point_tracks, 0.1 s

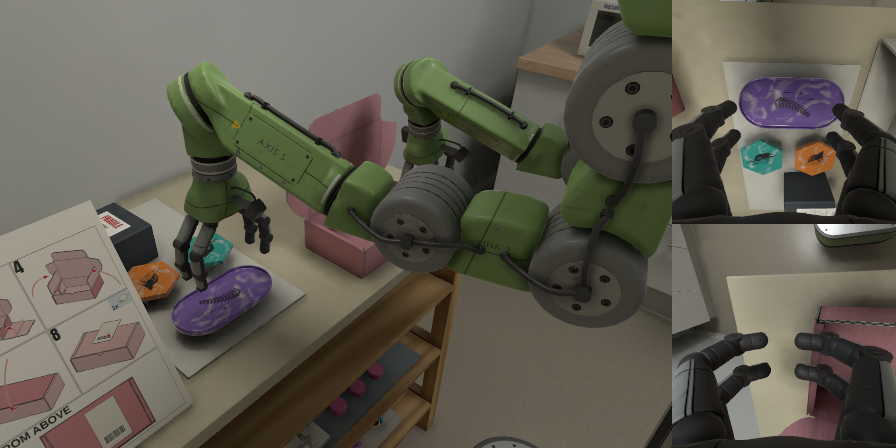R 194 -80 1066, 19 64 74, -64 66 -40, 24, tips 18 -23 131, 18 18 127, -18 18 128, -18 -23 131. L -166 52 787, -1 82 57, -66 42 -62, 104, tips 18 60 147, 18 -59 147, -18 -60 147, -18 60 147. Base. Camera 603, 1 -82 -57
0: (425.1, 140.4, 0.977)
1: (434.6, 177.8, 1.075)
2: (422.6, 191.3, 1.057)
3: (0.018, -0.023, 0.131)
4: (0.018, 0.018, 0.127)
5: (-0.018, 0.018, 0.128)
6: (-0.018, -0.023, 0.131)
10: (216.9, 189.8, 0.719)
11: (192.3, 276.8, 0.749)
12: (256.7, 239.6, 0.826)
13: (0.018, 0.060, 0.147)
14: (0.018, -0.059, 0.147)
15: (-0.018, -0.060, 0.147)
16: (-0.018, 0.060, 0.147)
base: (0.000, 0.000, 0.000)

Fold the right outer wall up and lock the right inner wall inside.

0: (424.3, 147.0, 0.985)
1: (436.2, 181.4, 1.085)
2: (422.2, 197.6, 1.065)
3: (0.018, -0.022, 0.130)
4: (0.018, 0.026, 0.133)
5: (-0.018, 0.025, 0.133)
6: (-0.018, -0.022, 0.131)
10: (216.5, 189.3, 0.721)
11: (191.8, 276.3, 0.750)
12: (256.4, 239.1, 0.827)
14: (0.018, -0.060, 0.147)
